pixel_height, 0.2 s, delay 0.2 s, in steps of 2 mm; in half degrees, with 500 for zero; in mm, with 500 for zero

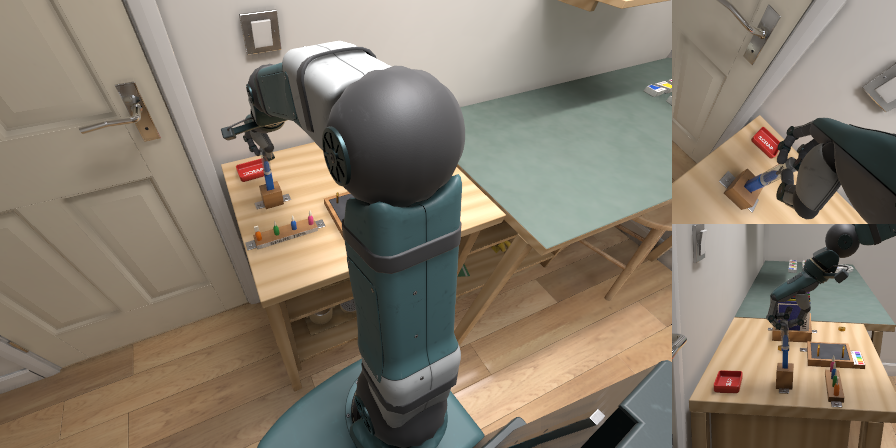R -165 461 607, 0 100 0, -43 0 90, 0, tips 10 38 105, 24 54 107, 6 44 71. Camera 1424, 0 75 66, 100 0 0

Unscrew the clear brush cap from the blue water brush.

R262156481500500500508t502492501i500511501m500500499
